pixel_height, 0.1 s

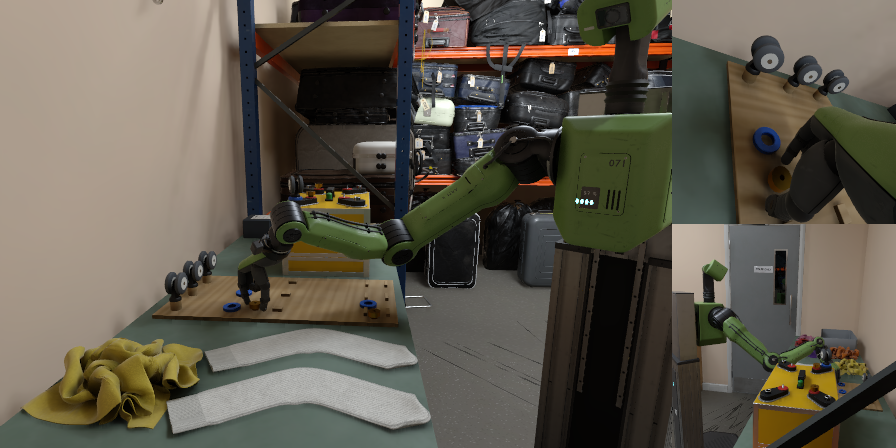R -185 363 880, 0 100 0, -75 0 66, 24, tips 14 19 124, 15 74 125, 6 43 74, -10 40 66. Base. Camera 391, 0 20 98, 100 0 0

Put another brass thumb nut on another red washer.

R254301028500500500493t501505500i500495500m500500500r500500500 B500500500
